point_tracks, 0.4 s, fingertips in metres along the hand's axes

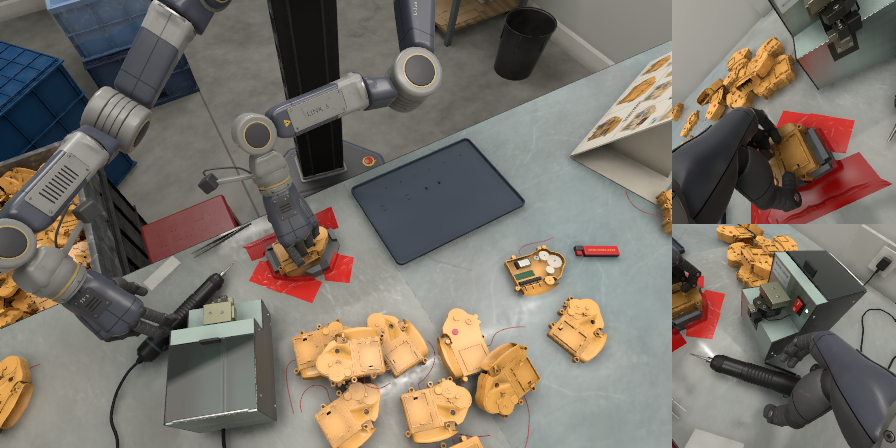R -310 140 696, 17 24 96, 73 62 -28, 60, tips 15 10 124, 23 84 125, 6 85 125, -10 40 66, -21 39 60. L -85 47 796, 6 50 86, -45 -76 47, 26, tips 16 -18 107, 16 -74 108, 6 -43 74, -10 -40 66, -21 -39 60. Base. Camera 738, -4 -51 -86
0: (103.3, 301.2, 0.581)
1: (139.1, 289.7, 0.708)
2: (167.7, 321.4, 0.685)
3 thumb: (0.015, 0.010, 0.124)
4 index: (0.023, 0.084, 0.125)
5 middle: (0.006, 0.085, 0.125)
6 ring: (-0.010, 0.040, 0.066)
7 little: (-0.021, 0.039, 0.060)
10: (280.2, 215.2, 0.693)
11: (286.7, 238.0, 0.807)
12: (296.1, 256.5, 0.785)
13 thumb: (0.016, -0.018, 0.107)
14 index: (0.016, -0.074, 0.108)
15 middle: (0.006, -0.043, 0.074)
16 ring: (-0.010, -0.040, 0.066)
17 little: (-0.021, -0.039, 0.060)
base: (0.000, 0.000, 0.000)

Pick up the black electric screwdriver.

0: (103.4, 301.3, 0.581)
1: (139.1, 289.7, 0.708)
2: (167.9, 321.6, 0.685)
4 index: (0.024, 0.085, 0.125)
7 little: (-0.021, 0.040, 0.059)
10: (277.6, 207.3, 0.672)
11: (285.1, 232.8, 0.785)
12: (293.7, 249.6, 0.766)
13 thumb: (0.017, -0.020, 0.107)
14 index: (0.017, -0.073, 0.108)
15 middle: (0.006, -0.043, 0.071)
16 ring: (-0.010, -0.040, 0.064)
17 little: (-0.021, -0.039, 0.058)
